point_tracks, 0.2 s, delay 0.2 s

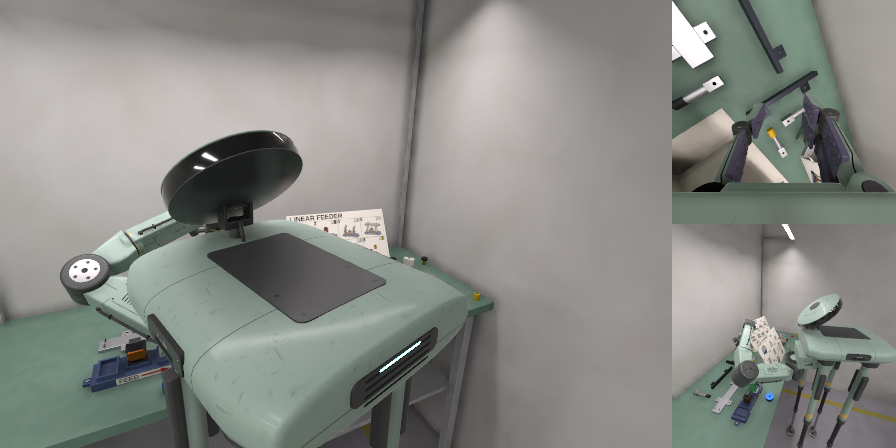R -393 129 1213, -16 76 63, 5 -63 77, 48. Base. Camera 1580, 3 -94 -33
0: (216.1, 235.1, 1.137)
1: (214.8, 268.9, 1.187)
2: (220.9, 254.4, 1.239)
base: (0.000, 0.000, 0.000)

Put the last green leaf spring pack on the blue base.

0: (244.9, 229.7, 1.226)
1: (241.9, 263.3, 1.261)
2: (252.3, 252.8, 1.316)
